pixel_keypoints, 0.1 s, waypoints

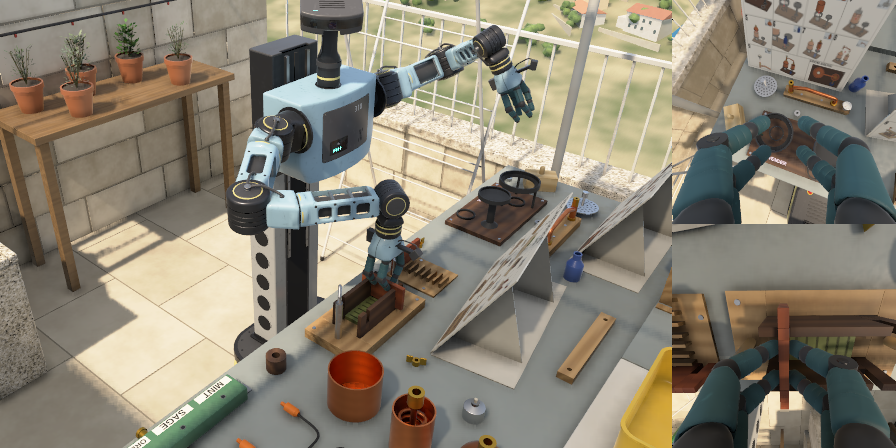R 110 132 1537, -4 85 53, -63 39 -67, 4, tips 19 -10 130, 19 10 130, -19 10 130, -19 -10 130. L 522 -312 1831, 51 80 31, -36 53 -77, 28, tips 19 22 131, 19 -22 131, -19 -22 131, -19 22 131. Base. Camera 1008, 3 -85 -53

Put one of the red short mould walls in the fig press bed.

R550523503548584502543589505t500513494i499478488m499477487r499522488 L667276500684338498686326502t500501500i500500499m500500499r500500499
